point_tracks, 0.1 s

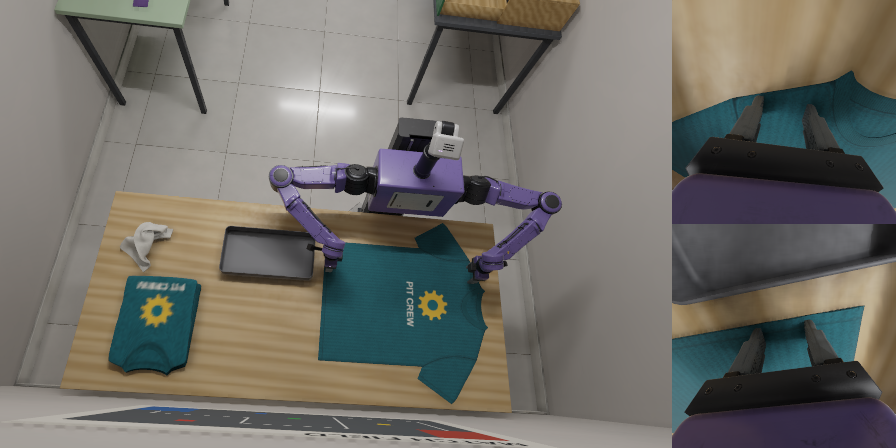R -29 164 1733, -10 37 92, 5 -92 38, 56. L 587 220 1775, -10 37 92, -5 93 -38, 56. Base. Camera 2479, 10 -37 -92
0: (330.6, 253.0, 1.622)
1: (327.6, 270.2, 1.718)
2: (328.6, 253.1, 1.747)
10: (481.7, 265.9, 1.664)
11: (470.5, 282.0, 1.761)
12: (469.2, 265.0, 1.789)
base: (0.000, 0.000, 0.000)

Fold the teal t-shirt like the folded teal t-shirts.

0: (330.5, 253.4, 1.624)
1: (327.5, 270.5, 1.721)
2: (328.6, 253.3, 1.750)
10: (481.4, 266.3, 1.666)
11: (470.2, 282.3, 1.763)
12: (469.0, 265.3, 1.792)
